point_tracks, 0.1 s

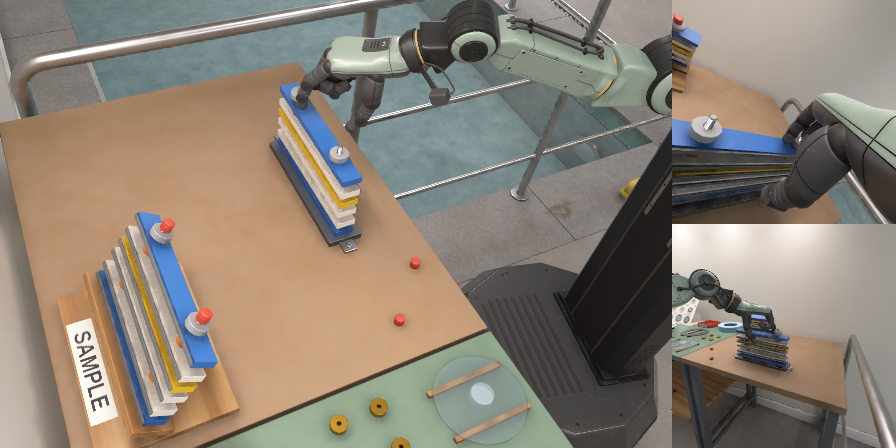R -14 -184 1045, -42 55 72, -89 -39 -22, 47, tips 19 9 149, 20 97 151, 8 52 89, -14 48 80. Base. Camera 812, 9 -65 -75
0: (359.2, 56.1, 0.959)
1: (344.3, 119.0, 1.053)
2: (307.9, 101.4, 1.038)
3: (0.019, 0.009, 0.149)
4: (0.020, 0.097, 0.151)
5: (0.008, 0.052, 0.089)
6: (-0.014, 0.048, 0.080)
base: (0.000, 0.000, 0.000)

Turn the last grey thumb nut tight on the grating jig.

0: (348.4, 49.2, 0.966)
1: (335.3, 112.8, 1.060)
2: (297.4, 94.5, 1.045)
4: (0.019, 0.103, 0.150)
6: (-0.014, 0.049, 0.079)
